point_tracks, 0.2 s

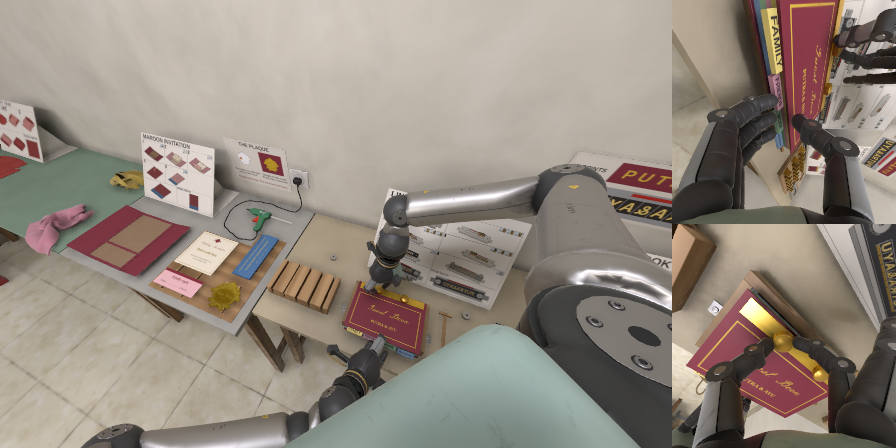R 138 200 741, 0 69 73, 88 -34 33, 20, tips 0 -20 144, 23 102 130, 0 18 146, -23 102 130. L 117 328 639, 49 -7 87, 36 -89 -27, 16, tips 0 18 144, 23 -16 147, 0 -16 147, -23 -16 146. Base. Head -26 46. Camera 756, 0 -69 -72
0: (385.0, 265.5, 0.653)
1: (373.7, 289.7, 0.734)
2: (384.3, 284.1, 0.747)
3: (0.000, -0.020, 0.144)
4: (0.023, 0.102, 0.130)
5: (0.000, 0.018, 0.146)
6: (-0.023, 0.102, 0.130)
10: (360.7, 371.9, 0.535)
11: (380.9, 339.4, 0.634)
12: (375.4, 349.5, 0.644)
13: (0.000, 0.018, 0.144)
14: (0.023, -0.016, 0.147)
15: (0.000, -0.016, 0.147)
16: (-0.023, -0.016, 0.146)
base: (0.000, 0.000, 0.000)
head: (-0.453, 0.807)

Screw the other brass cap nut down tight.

0: (385.0, 265.7, 0.653)
1: (375.5, 288.6, 0.736)
2: (382.6, 285.6, 0.743)
3: (0.000, -0.010, 0.140)
4: (0.023, 0.100, 0.132)
5: (0.000, 0.002, 0.139)
6: (-0.023, 0.100, 0.131)
10: (360.7, 371.6, 0.535)
11: (380.9, 339.1, 0.635)
12: (375.4, 349.3, 0.644)
13: (0.000, 0.019, 0.144)
14: (0.023, -0.009, 0.145)
15: (0.000, -0.017, 0.146)
head: (-0.452, 0.808)
